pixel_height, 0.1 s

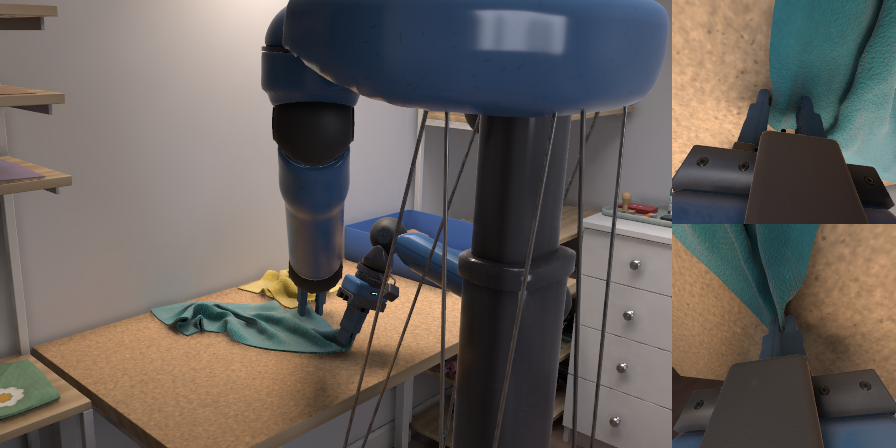R 28 581 1295, -37 92 -15, 75 39 53, 4. L -51 600 1490, -8 100 -3, -94 -8 -34, 32. Base. Camera 615, 0 26 97, 100 -1 0

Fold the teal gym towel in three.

R345336034500500500496 L309309013500500502492 B500500500
